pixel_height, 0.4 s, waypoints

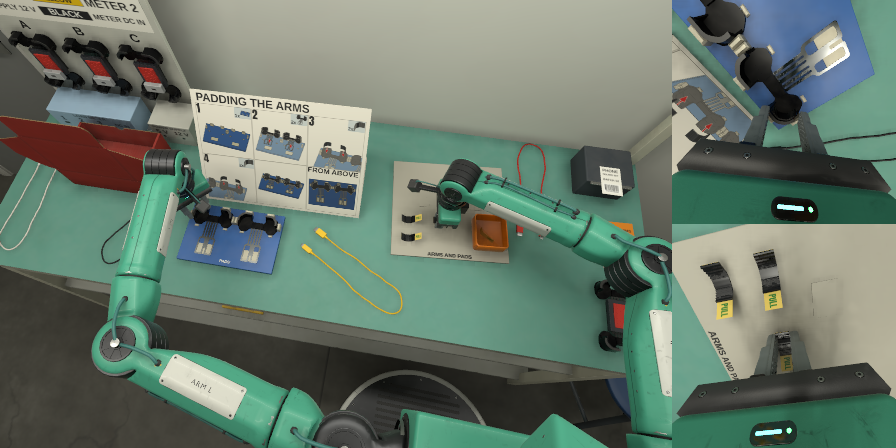R 259 978 427, 0 100 -1, 9 1 100, 18. L -369 948 449, 0 100 -1, -82 -1 -58, 39. Base. Camera 996, -1 92 39, 100 1 0

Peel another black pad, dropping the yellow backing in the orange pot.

R440216038500500500498 L203205053500500499501 B500500500
